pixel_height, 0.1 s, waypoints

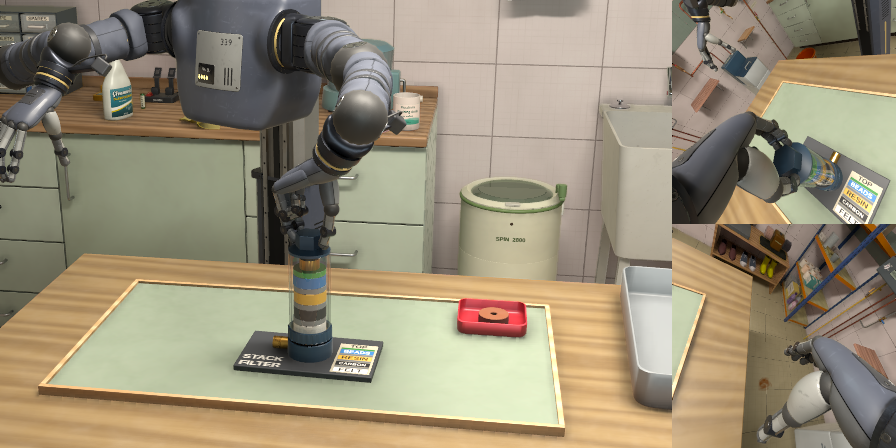R -509 452 1604, 0 100 0, -58 0 -81, 96, tips 15 -12 123, 21 106 124, 4 106 125, -13 107 122, -28 104 102. L -37 484 1349, 0 100 -1, 76 0 -65, 38, tips 14 -20 124, 24 -73 126, 7 -73 126, -10 -43 56, -22 -42 51. Base. Camera 693, 0 33 95, 100 0 0

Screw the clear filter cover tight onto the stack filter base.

R036167241 L309235210501499499509t500506500i500494499m500494499r500501502l500501502 B501500500
